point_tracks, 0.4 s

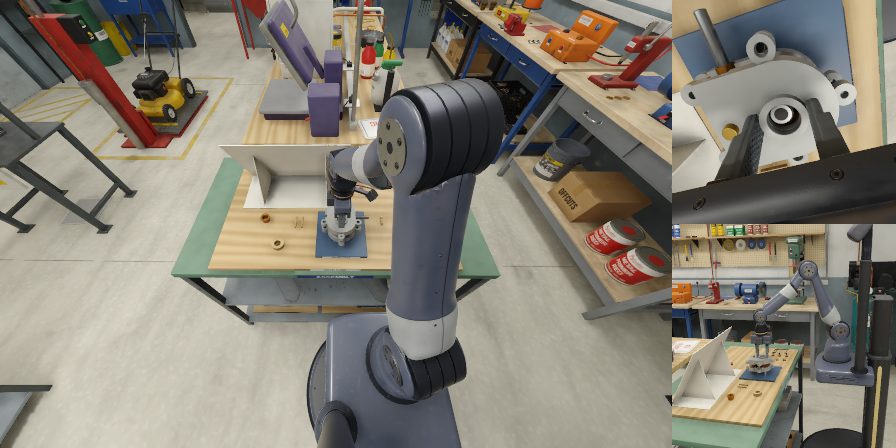R 18 -19 735, -1 59 81, 0 81 -59, 42. Base. Head 0 54. Camera 714, 0 -58 -81
0: (341.7, 191.7, 0.637)
1: (340.4, 210.0, 0.753)
2: (340.6, 225.0, 0.717)
base: (0.000, 0.000, 0.000)
head: (0.002, 0.948)

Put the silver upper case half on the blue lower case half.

0: (342.2, 191.5, 0.637)
1: (340.8, 210.7, 0.750)
2: (341.1, 223.3, 0.720)
